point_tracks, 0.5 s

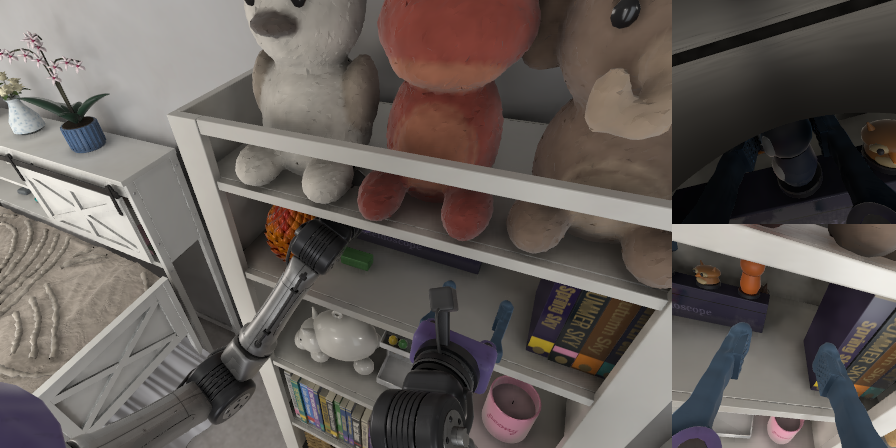R 184 107 517, 52 -40 76, 86 29 -43, 58. L 83 -78 757, 52 -55 65, 85 29 -44, 44. Camera 568, -7 -77 -64
0: (446.5, 364.1, 0.427)
1: (444.9, 292.5, 0.534)
2: (504.1, 314.5, 0.501)
10: (346.4, 216.0, 0.679)
11: (392.5, 187.0, 0.743)
12: (362.9, 179.0, 0.771)

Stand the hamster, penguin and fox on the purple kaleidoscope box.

10: (346.8, 215.8, 0.680)
11: (398.1, 188.3, 0.740)
12: (358.4, 177.5, 0.777)
